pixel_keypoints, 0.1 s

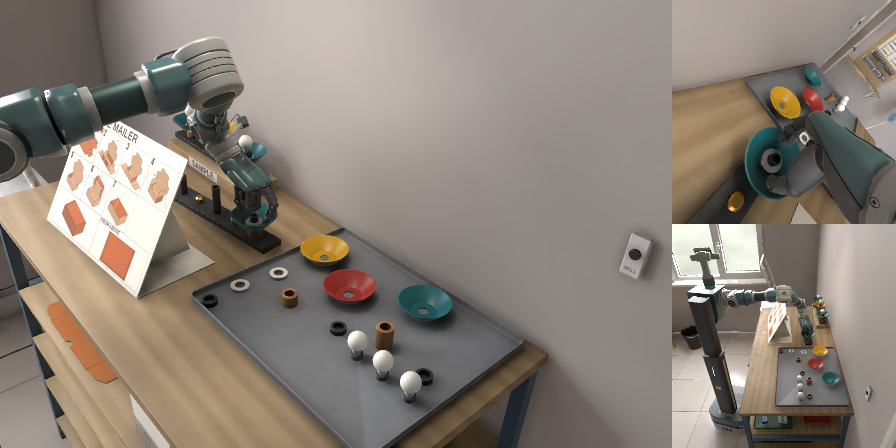R -184 -29 1397, -4 86 51, 89 26 -38, 56, tips 15 8 124, 24 77 126, 7 83 126, -10 40 66, -22 39 59. Base. Camera 787, 3 -86 -52

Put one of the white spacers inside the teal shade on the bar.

R423400476415468475432478480t502527497i499489498m499487498r500501498l501500499 B500500500
